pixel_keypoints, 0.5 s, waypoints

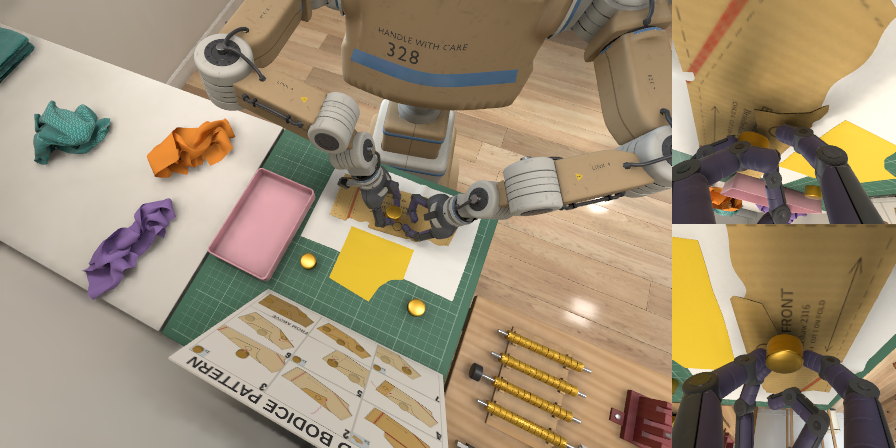R 136 -28 758, 46 44 77, 36 -89 29, 28, tips 0 -22 145, 0 23 146. L 168 7 755, -42 20 88, 11 98 -17, 0, tips 0 0 146, 0 -11 108. Base. Camera 1522, -7 -34 -94

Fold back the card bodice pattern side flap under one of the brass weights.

R541458496557505500561487494t500520492i500471487 L634502411t500500500i500500500 B500500500
